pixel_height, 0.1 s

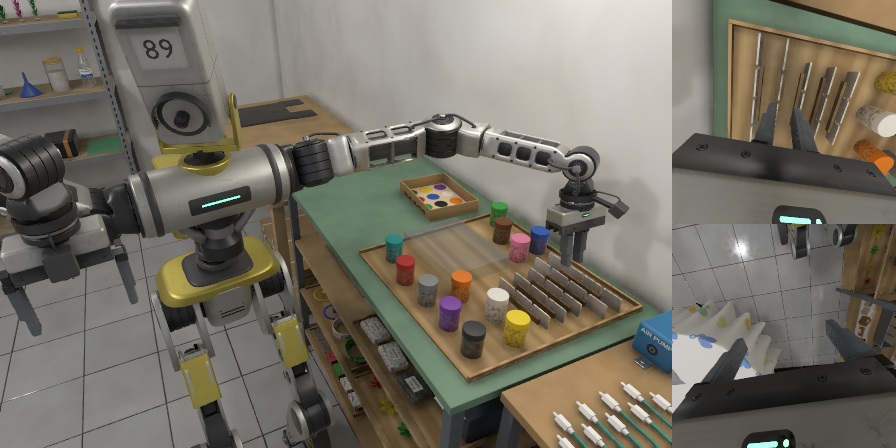R -359 408 487, 0 100 0, 88 0 48, 110. L 477 605 829, 5 99 -16, -94 -1 -34, 21. Base. Camera 705, -2 51 86, 100 5 0

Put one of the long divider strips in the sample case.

R084308297 L572263081500494499500
